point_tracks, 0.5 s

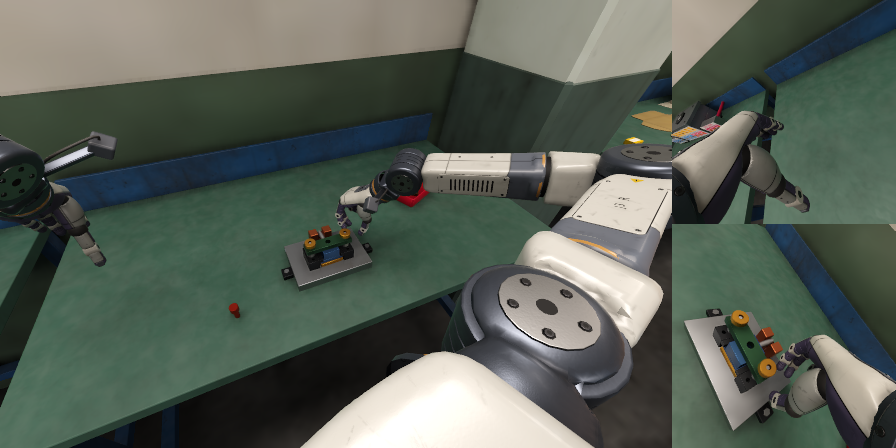R 44 8 708, 0 73 68, -81 -40 43, 29, tips 15 24 125, 24 69 125, 6 66 124, -10 41 66, -21 39 60. L -412 27 460, 0 73 68, 72 47 -51, 96, tips 15 12 123, 21 -106 124, 4 -106 125, -13 -107 122, -28 -104 102. Base. Head -46 43. Camera 586, 0 -73 -68
0: (354.8, 187.6, 0.626)
1: (360.4, 229.9, 0.698)
2: (344.5, 222.1, 0.718)
3: (0.015, 0.024, 0.125)
4: (0.024, 0.069, 0.125)
5: (0.006, 0.066, 0.124)
6: (-0.010, 0.041, 0.066)
7: (-0.021, 0.039, 0.060)
10: (33.2, 178.2, 0.378)
11: (96.9, 257.7, 0.431)
12: (78.3, 222.5, 0.489)
13: (0.015, 0.012, 0.123)
14: (0.021, -0.106, 0.124)
15: (0.004, -0.106, 0.125)
16: (-0.013, -0.107, 0.122)
17: (-0.028, -0.104, 0.102)
base: (0.000, 0.000, 0.000)
head: (-0.804, 0.752)

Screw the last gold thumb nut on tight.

0: (334.1, 191.6, 0.614)
1: (342.3, 234.3, 0.685)
2: (326.2, 226.0, 0.707)
3: (0.015, 0.024, 0.124)
4: (0.023, 0.069, 0.125)
5: (0.007, 0.070, 0.125)
10: (31.4, 178.8, 0.378)
11: (95.5, 258.2, 0.431)
12: (77.0, 222.9, 0.489)
head: (-0.803, 0.751)
